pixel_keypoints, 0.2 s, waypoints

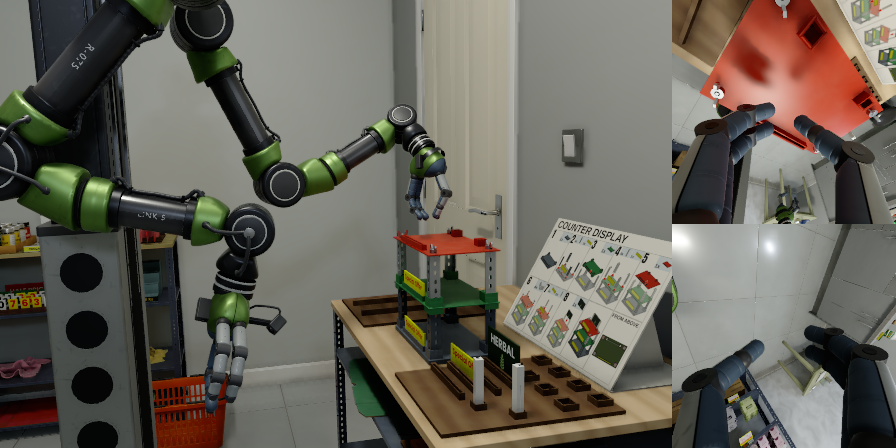R -159 229 776, -3 83 -55, 40 -50 -77, 42, tips 0 -30 145, 12 29 146, -12 29 147. L 218 -26 1353, 2 100 -8, 73 -7 -68, 20, tips 0 19 145, 12 -18 146, -12 -18 147. Base. Camera 474, -3 -99 -14

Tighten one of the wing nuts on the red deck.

R393630500t500500500i500500500m500500500 L590406500601481498583483502t500500500i500500500m500500499 B500500500
